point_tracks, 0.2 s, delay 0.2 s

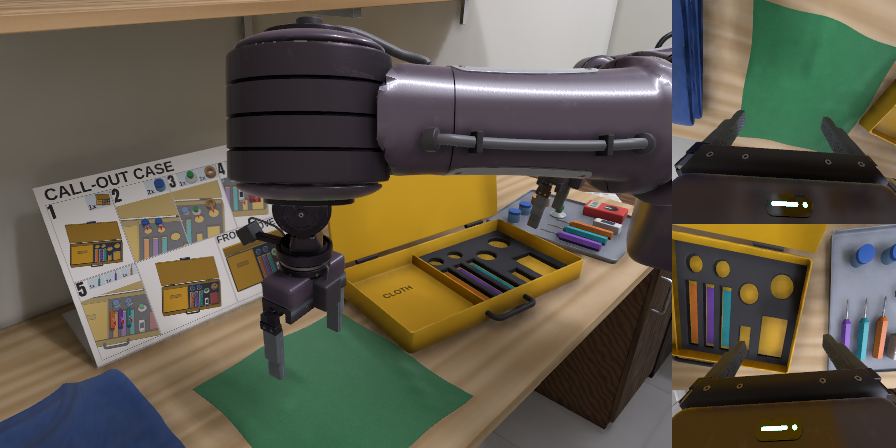R 436 -24 1111, -12 84 53, 67 -32 66, 110. L -38 160 718, 0 90 44, 60 -35 72, 110. Base. Camera 1365, 0 -90 -44
0: (565.3, 158.9, 1.048)
1: (531.9, 221.3, 1.068)
2: (557.9, 202.1, 1.154)
10: (303.9, 265.2, 0.665)
11: (335.1, 319.2, 0.764)
12: (273.3, 369.4, 0.671)
base: (0.000, 0.000, 0.000)

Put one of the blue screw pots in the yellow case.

0: (562.4, 157.4, 1.064)
1: (533.8, 215.8, 1.097)
2: (551.6, 202.8, 1.157)
10: (303.6, 266.0, 0.665)
11: (334.9, 319.9, 0.765)
12: (273.1, 370.2, 0.671)
